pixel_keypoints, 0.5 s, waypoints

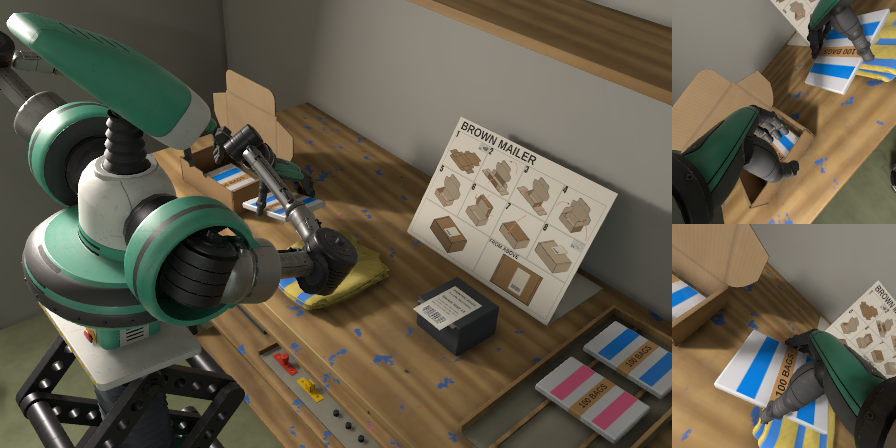R -122 -51 1693, -1 81 58, 74 -38 55, 96, tips 15 -16 121, 21 108 123, 4 108 124, -13 108 121, -28 101 104. L -311 -153 1779, 0 83 56, -95 16 -25, 45, tips 15 -17 125, 21 -77 125, 4 -77 125, -13 -78 122, -27 -80 109. Base. Camera 1060, 0 -82 -58

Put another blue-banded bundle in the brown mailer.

R443395501425477502463451500t500542505i498485504m501490501r501491502l500501500 L363334502353405501384400502t500500500r500500500l500500500 B501585500
